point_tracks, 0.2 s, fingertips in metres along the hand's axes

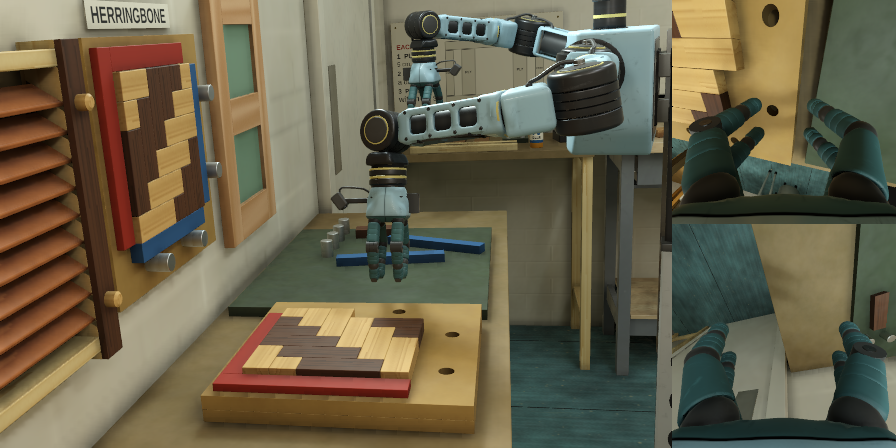R 223 -263 1877, 7 97 24, -41 25 -88, 112, tips 19 -66 131, 19 66 131, -19 66 131, -19 -66 131. L 84 75 1203, 1 100 1, 20 -1 98, 46, tips 18 32 131, 19 -31 131, -19 -31 131, -19 31 130. Base. Camera 462, -7 -97 -24
0: (423.2, 66.8, 1.848)
1: (433.1, 113.0, 1.935)
2: (416.9, 119.7, 1.819)
3 thumb: (0.019, -0.066, 0.131)
4 index: (0.019, 0.066, 0.131)
5 middle: (-0.019, 0.066, 0.131)
6 ring: (-0.019, -0.066, 0.131)
10: (387.2, 194.4, 1.202)
11: (390.6, 268.9, 1.236)
12: (385.1, 271.9, 1.171)
13 thumb: (0.018, 0.032, 0.131)
14 index: (0.019, -0.031, 0.131)
15 middle: (-0.019, -0.031, 0.131)
16 ring: (-0.019, 0.031, 0.130)
base: (0.000, 0.000, 0.000)

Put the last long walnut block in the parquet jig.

0: (423.4, 66.7, 1.849)
1: (433.2, 112.9, 1.935)
2: (417.1, 119.6, 1.820)
10: (385.0, 186.8, 1.267)
11: (388.8, 256.7, 1.305)
12: (383.9, 260.5, 1.239)
14 index: (0.019, -0.032, 0.131)
15 middle: (-0.019, -0.031, 0.130)
16 ring: (-0.019, 0.031, 0.131)
